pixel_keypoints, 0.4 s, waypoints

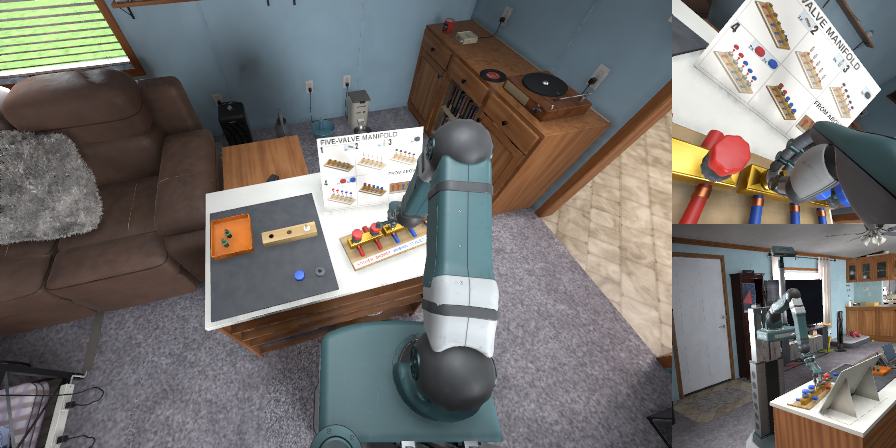R 215 -5 1030, 5 55 83, 3 -83 55, 5, tips 15 35 124, 24 54 125, 6 57 126. Base. Head 0 56. Camera 1744, 0 -56 -83

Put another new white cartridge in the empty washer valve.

R559468501555505495555489507t500491500i500514500m500513500 B500500500 E499500
